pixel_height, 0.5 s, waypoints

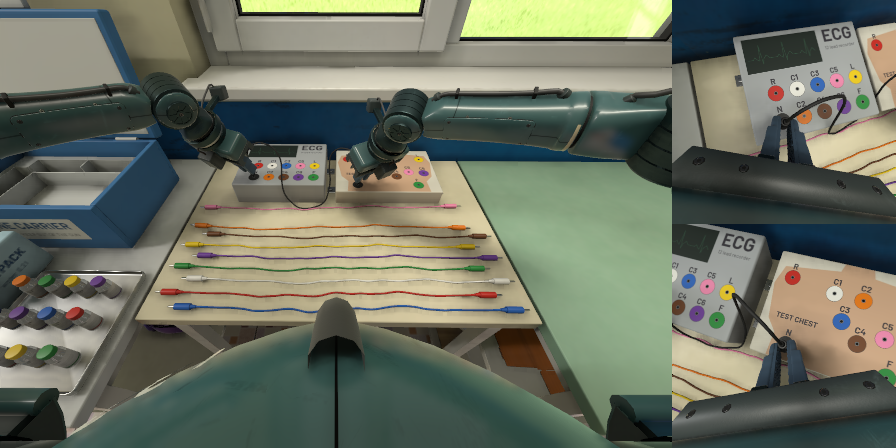R 59 356 464, -24 87 43, 87 -1 49, 11. L -203 336 470, 21 87 44, 90 0 -43, 11. Base. Head 0 49. Camera 431, 0 75 66, 100 0 0

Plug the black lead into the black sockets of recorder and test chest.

R360182052497500499490 L249174071499500500489 B501500500 E500500
